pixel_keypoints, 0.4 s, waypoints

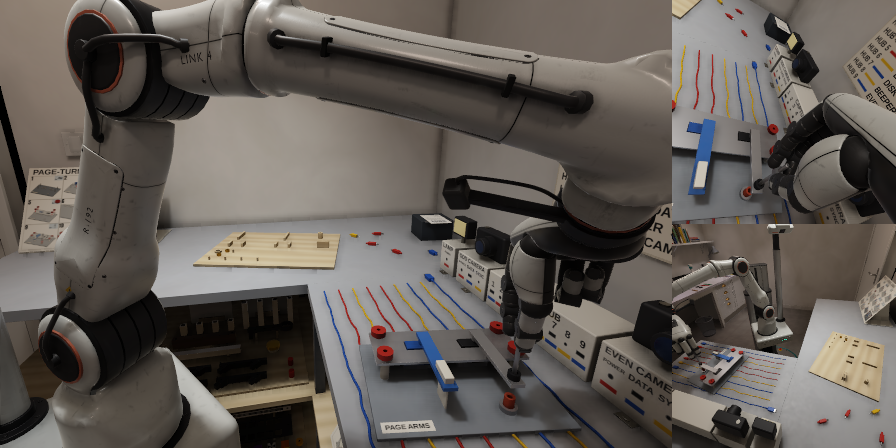R 239 137 412, 3 94 34, 40 -32 86, 1, tips 21 55 176, 35 80 178, 9 76 177, -15 61 79, -32 59 72. Base. Camera 380, 0 -96 -27

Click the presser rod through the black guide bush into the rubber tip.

R702546507685678511684666501t502510497i497490496m500499500r500500500l501500500 B500500500
